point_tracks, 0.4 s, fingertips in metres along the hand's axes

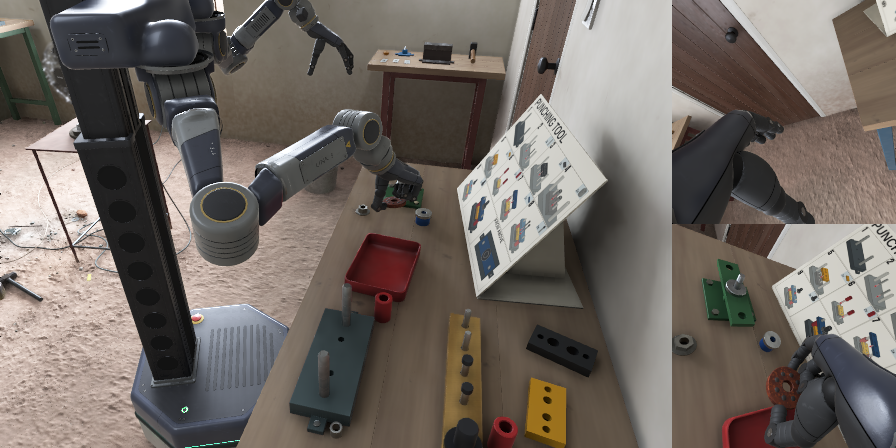R 125 -36 977, 0 83 56, 84 -31 45, 26, tips 16 19 107, 16 76 108, 6 45 63, -10 43 56, -22 42 51. L -18 -456 1356, -1 83 55, -99 8 -13, 96, tips 15 12 123, 21 -106 124, 4 -106 125, -13 -107 122, -28 -104 102. Base. Camera 1425, 0 -83 -55
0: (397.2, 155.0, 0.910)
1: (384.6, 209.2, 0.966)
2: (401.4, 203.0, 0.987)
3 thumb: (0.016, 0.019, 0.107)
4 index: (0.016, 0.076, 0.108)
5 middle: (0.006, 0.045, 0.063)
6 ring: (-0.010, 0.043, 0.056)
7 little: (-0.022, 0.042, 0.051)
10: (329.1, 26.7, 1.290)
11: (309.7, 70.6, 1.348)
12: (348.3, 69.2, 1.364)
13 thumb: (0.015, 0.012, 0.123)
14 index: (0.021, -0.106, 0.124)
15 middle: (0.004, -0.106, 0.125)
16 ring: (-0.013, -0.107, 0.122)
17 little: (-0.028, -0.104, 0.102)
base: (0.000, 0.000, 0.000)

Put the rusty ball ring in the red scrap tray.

0: (390.0, 183.3, 0.849)
1: (379.7, 238.1, 0.909)
2: (392.0, 233.5, 0.922)
3 thumb: (0.017, 0.031, 0.104)
4 index: (0.018, 0.064, 0.104)
10: (329.1, 26.6, 1.290)
11: (309.7, 70.5, 1.348)
12: (348.3, 69.1, 1.364)
